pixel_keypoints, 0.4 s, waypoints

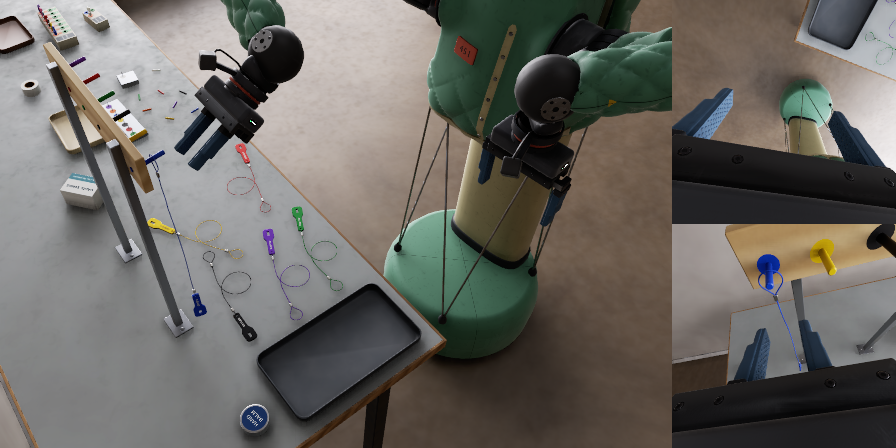R -233 -112 1022, -67 74 9, -61 -61 50, 35. L 280 -44 996, 0 64 77, -68 -56 47, 110. Camera 1967, 0 -64 -77

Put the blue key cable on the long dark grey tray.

R403320502359415493342386494 L695372500644424500712491500
